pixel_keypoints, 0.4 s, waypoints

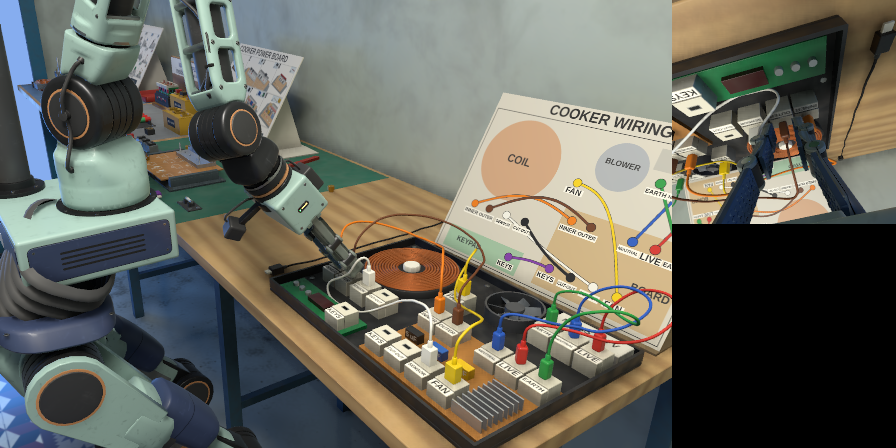R 11 53 913, 52 59 61, -56 -31 77, 25. Base. Camera 1257, 0 -93 -38

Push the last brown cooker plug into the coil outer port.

R451458477 B500500500
